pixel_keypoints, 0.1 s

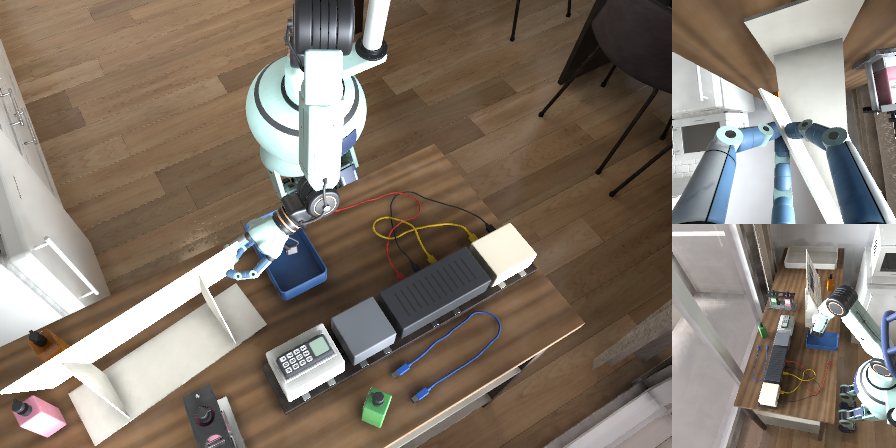R -229 95 1172, -77 62 16, 14 41 -90, 2, tips 0 -10 143, 8 5 143, -7 2 142. Base. Camera 1190, 0 -51 -86

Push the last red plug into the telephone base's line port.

R429519496387568493387573498t500506497i490494494m509497495 B500500500
